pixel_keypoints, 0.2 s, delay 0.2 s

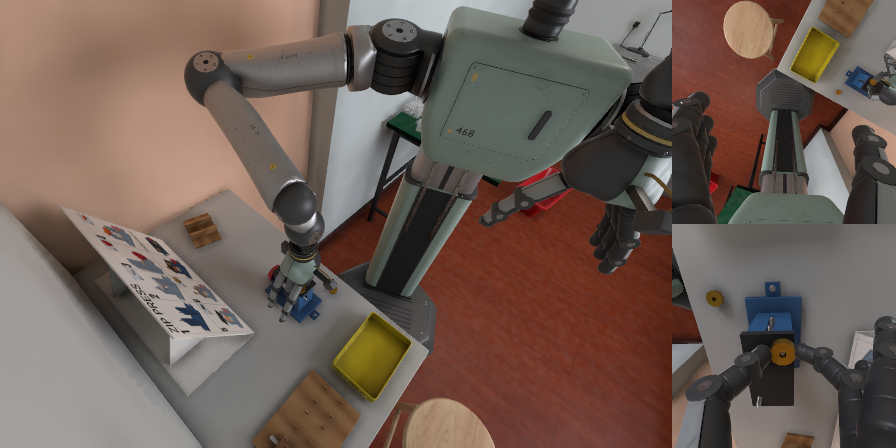R -87 154 772, -12 65 75, -60 56 -57, 19, tips 0 -20 145, 23 86 142, 0 17 146, -23 77 145. L 279 13 414, -12 64 76, -95 -29 9, 126, tips 0 76 145, 23 -74 147, 0 -74 147, -23 -74 147. Base. Camera 1560, 13 -64 -75

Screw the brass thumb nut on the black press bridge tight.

R466551499465579505462604494t500497500i500501500m500503500r500500500 L783405500 B500500500
